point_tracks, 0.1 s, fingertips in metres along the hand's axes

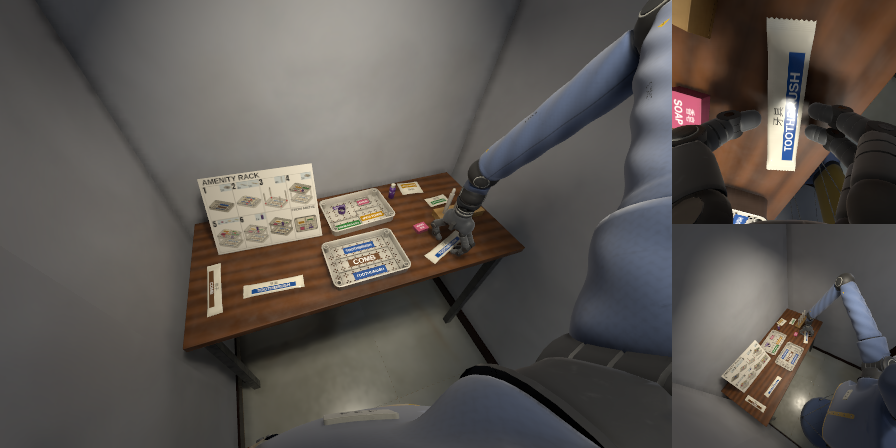R 447 80 1020, 0 68 73, 63 57 -52, 56, tips 0 -40 165, 15 39 166, -15 39 166. Base. Head -15 47. Camera 821, 0 -68 -73
0: (456.4, 222.7, 0.932)
1: (437.8, 237.2, 1.040)
2: (454.0, 248.8, 1.000)
3 thumb: (0.000, -0.040, 0.165)
4 index: (0.015, 0.039, 0.166)
5 middle: (-0.015, 0.039, 0.166)
base: (0.000, 0.000, 0.000)
head: (-0.269, 0.813)

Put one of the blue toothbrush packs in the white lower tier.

0: (455.4, 224.2, 0.940)
1: (437.8, 239.1, 1.046)
2: (452.7, 249.6, 1.009)
3 thumb: (0.000, -0.036, 0.160)
4 index: (0.015, 0.034, 0.160)
5 middle: (-0.015, 0.034, 0.160)
head: (-0.268, 0.814)
